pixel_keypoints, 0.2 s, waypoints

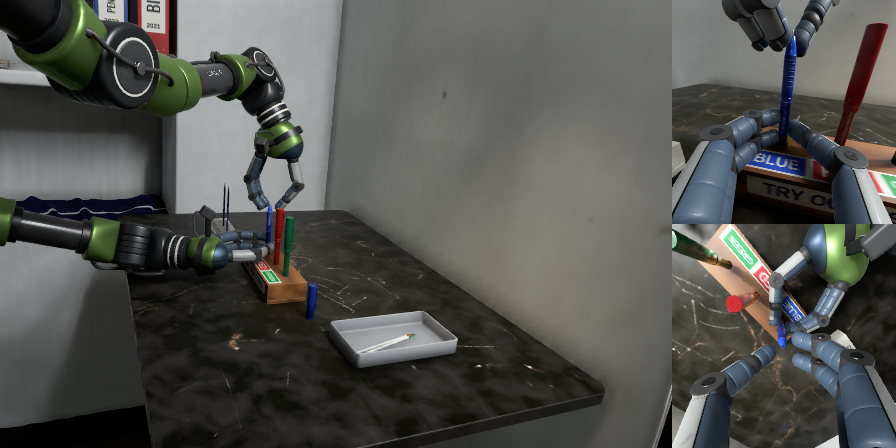R -122 -41 1019, -15 95 27, -97 -20 16, 15, tips 0 -17 145, 12 16 147, -12 15 146. L -136 41 1032, 83 -9 55, 55 30 -78, 4, tips 0 11 145, 12 -11 146, -12 -11 146. Base. Camera 1161, 9 -95 -29

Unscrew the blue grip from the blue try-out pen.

R443392508443488507425482507t500500500i500500500m500500500 L368546501430536504426532499t500490497i500510496m500511495 B500500500
